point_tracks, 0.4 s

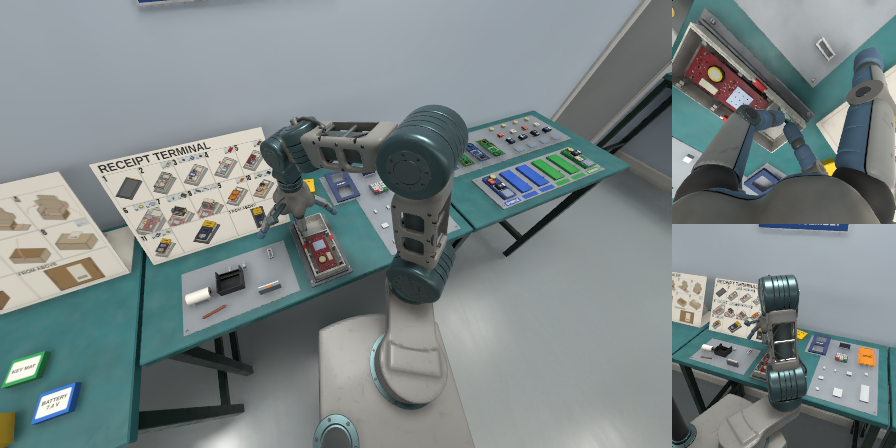R -109 0 697, 0 59 80, -39 -74 55, 5, tips 0 -12 157, 111 0 148, 0 12 157, -112 0 148. Base. Camera 636, 0 -59 -81
0: (292.2, 195.1, 0.601)
1: (299.4, 226.1, 0.691)
2: (296.9, 219.9, 0.704)
3: (0.000, -0.012, 0.157)
4: (0.111, 0.000, 0.148)
5: (0.000, 0.012, 0.157)
6: (-0.112, 0.000, 0.148)
base: (0.000, 0.000, 0.000)

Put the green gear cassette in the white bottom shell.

0: (292.9, 197.7, 0.609)
1: (299.7, 227.4, 0.700)
2: (297.7, 222.4, 0.711)
3: (0.000, -0.010, 0.156)
5: (0.000, 0.009, 0.155)
6: (-0.111, 0.000, 0.148)
